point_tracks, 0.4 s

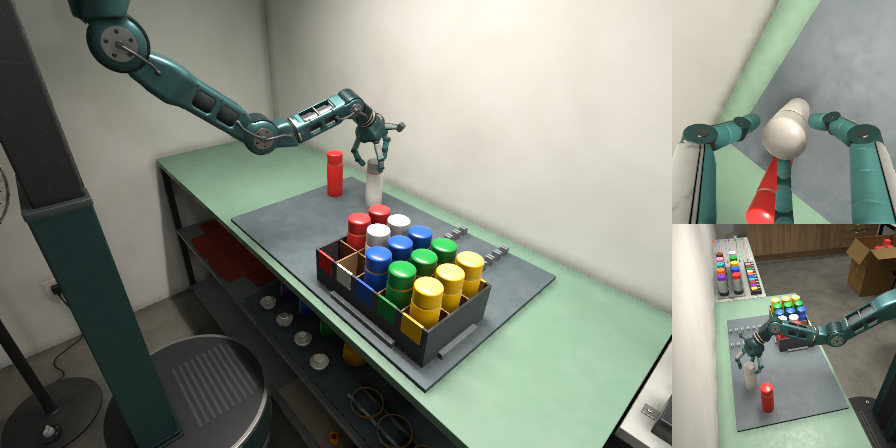R 128 -201 1223, 19 73 66, -69 57 -44, 66, tips 0 -41 152, 36 21 153, -36 21 152. Base. Camera 632, 0 -85 -52
0: (369.9, 127.4, 1.145)
1: (383.0, 154.2, 1.242)
2: (365.7, 167.4, 1.205)
3: (0.000, -0.041, 0.152)
4: (0.036, 0.021, 0.153)
5: (-0.036, 0.021, 0.152)
base: (0.000, 0.000, 0.000)

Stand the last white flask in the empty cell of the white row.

0: (369.4, 131.6, 1.151)
1: (381.1, 159.0, 1.245)
2: (366.9, 170.0, 1.214)
3: (0.000, -0.032, 0.152)
4: (0.029, 0.016, 0.153)
5: (-0.030, 0.017, 0.152)
